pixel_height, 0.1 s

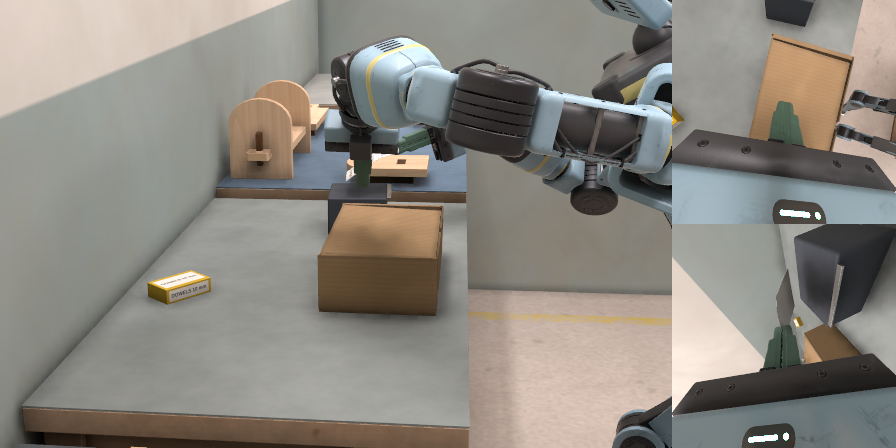R 113 390 1864, -90 28 -32, 30 95 -2, 0. L 39 376 1566, 2 86 50, 99 3 -10, 0. Base. Camera 548, 0 28 96, 100 1 0

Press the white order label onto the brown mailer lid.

R396148159501487500501 L365177172500491500501 B500500500
